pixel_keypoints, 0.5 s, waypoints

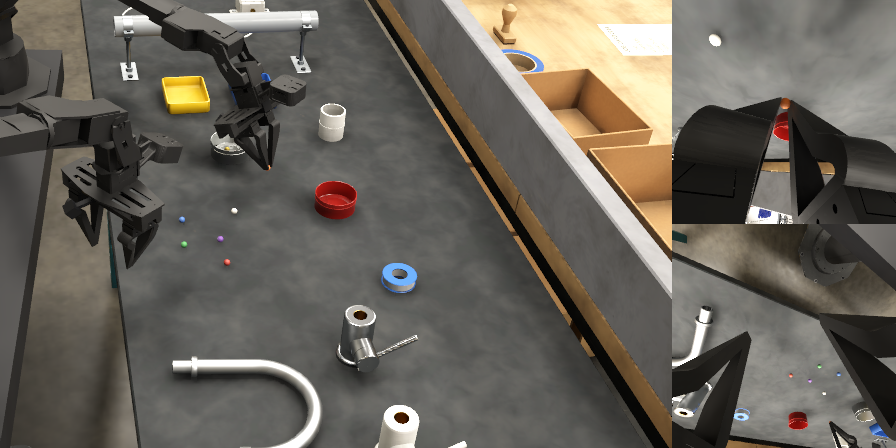R -298 32 1310, -9 79 61, -79 -43 43, 66. L -114 -103 1624, 28 88 39, 50 -48 72, 8. Camera 977, 9 -79 -61

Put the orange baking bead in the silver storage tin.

R274426500300555501258515499 L396266531413358537405367539
